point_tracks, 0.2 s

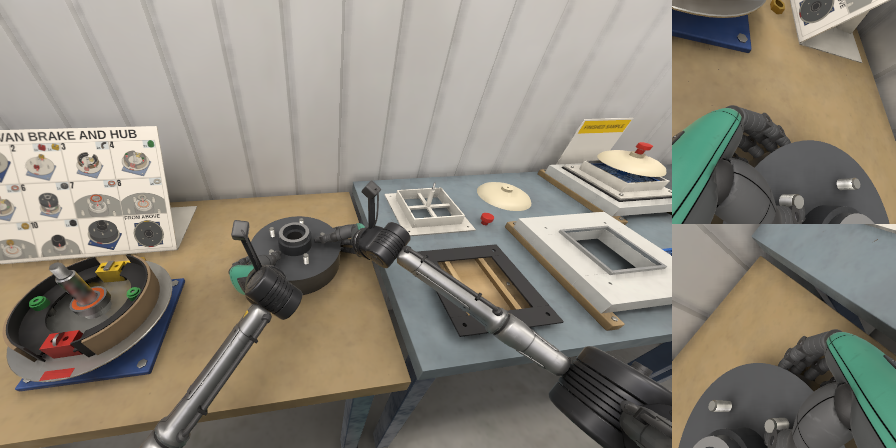R -24 28 642, -85 9 52, 51 -11 85, 59, tips 9 16 124, 22 88 125, 6 92 125, -11 93 120, -27 83 109. L -163 75 582, 14 -25 96, 91 -35 -22, 58, tips 10 -15 124, 23 -85 125, 6 -91 125, -11 -91 120, -26 -82 108. Base. Head -8 32. Camera 490, 2 -77 -64
0: (370.1, 230.6, 0.580)
1: (316.4, 236.8, 0.609)
2: (333.6, 232.1, 0.676)
3: (0.009, 0.016, 0.124)
4: (0.022, 0.088, 0.125)
5: (0.006, 0.092, 0.125)
6: (-0.011, 0.093, 0.120)
7: (-0.027, 0.083, 0.109)
10: (235.3, 281.1, 0.467)
11: (277.2, 250.5, 0.574)
12: (247.8, 261.8, 0.591)
13: (0.010, -0.015, 0.124)
14: (0.023, -0.085, 0.125)
15: (0.006, -0.091, 0.125)
16: (-0.011, -0.091, 0.120)
17: (-0.026, -0.082, 0.108)
base: (0.000, 0.000, 0.000)
head: (-0.145, 0.554)

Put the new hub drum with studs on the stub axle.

0: (364.6, 233.5, 0.574)
1: (310.7, 237.9, 0.597)
2: (323.6, 235.4, 0.654)
3: (0.019, 0.057, 0.111)
4: (0.021, 0.056, 0.120)
5: (0.005, 0.070, 0.123)
6: (-0.012, 0.085, 0.121)
7: (-0.028, 0.077, 0.109)
10: (243.6, 278.8, 0.472)
11: (284.5, 247.3, 0.572)
12: (262.5, 256.5, 0.593)
13: (0.018, -0.057, 0.111)
14: (0.021, -0.054, 0.120)
15: (0.005, -0.069, 0.122)
16: (-0.012, -0.083, 0.121)
17: (-0.027, -0.076, 0.109)
base: (0.000, 0.000, -0.001)
